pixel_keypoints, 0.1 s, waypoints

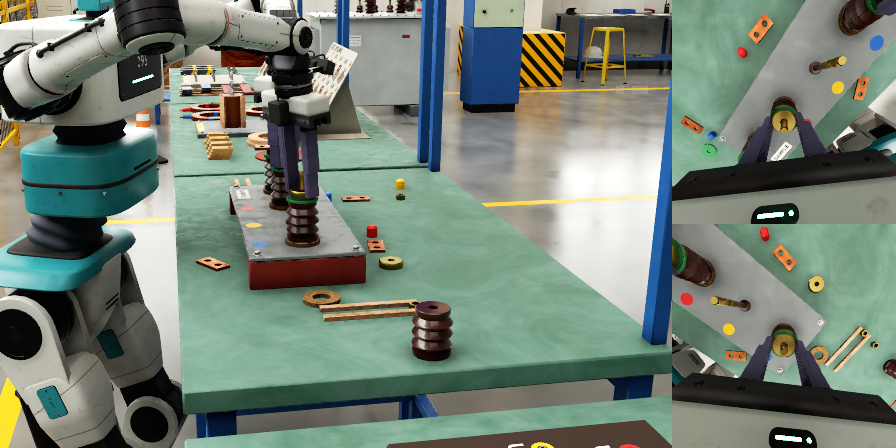R -59 -63 1525, 7 94 34, 65 22 -73, 43. L -102 -129 1752, 0 96 29, -56 23 -79, 42. Base. Camera 532, 0 -96 -28

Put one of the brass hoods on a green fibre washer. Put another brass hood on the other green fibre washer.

R460345500452440503479452497 L447313501436408498459399503 B500500500
